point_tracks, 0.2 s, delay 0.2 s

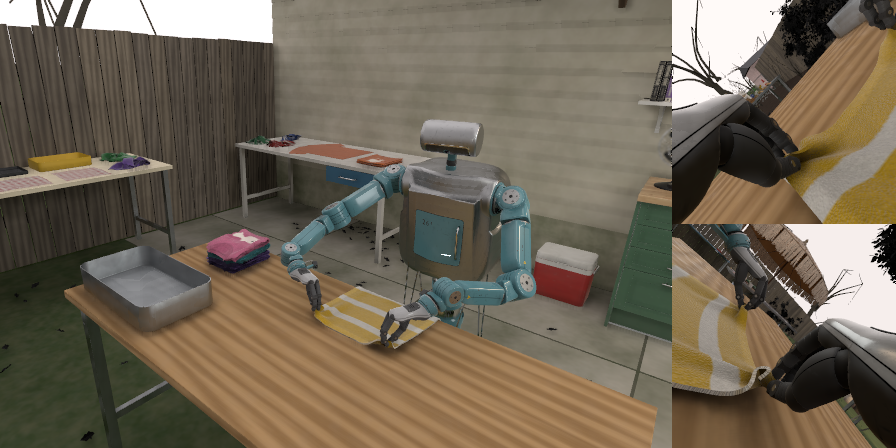R -67 268 1406, 21 96 -17, 37 -24 -90, 1, tips 17 41 123, 21 57 125, 5 56 124. L 148 333 1238, -41 90 15, 83 30 47, 0, tips 16 -41 123, 22 -56 125, 4 -55 124. Base. Camera 1576, 2 -94 -34
0: (306.8, 269.3, 1.427)
1: (313.2, 305.9, 1.415)
2: (315.3, 305.4, 1.396)
3: (0.017, 0.041, 0.123)
4: (0.021, 0.057, 0.125)
5: (0.005, 0.056, 0.124)
10: (405.5, 303.3, 1.220)
11: (389.8, 340.5, 1.243)
12: (384.4, 339.3, 1.233)
13: (0.016, -0.041, 0.123)
14: (0.022, -0.056, 0.125)
15: (0.004, -0.055, 0.124)
base: (0.000, 0.000, 0.000)

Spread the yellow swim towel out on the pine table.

0: (306.2, 270.1, 1.425)
1: (312.6, 306.7, 1.414)
2: (314.7, 306.3, 1.396)
3: (0.017, 0.051, 0.119)
4: (0.020, 0.048, 0.122)
5: (0.004, 0.053, 0.123)
10: (404.9, 304.3, 1.218)
11: (389.2, 341.5, 1.242)
12: (383.8, 340.3, 1.232)
13: (0.017, -0.052, 0.119)
14: (0.021, -0.046, 0.121)
15: (0.005, -0.052, 0.123)
base: (0.093, 0.001, 0.000)
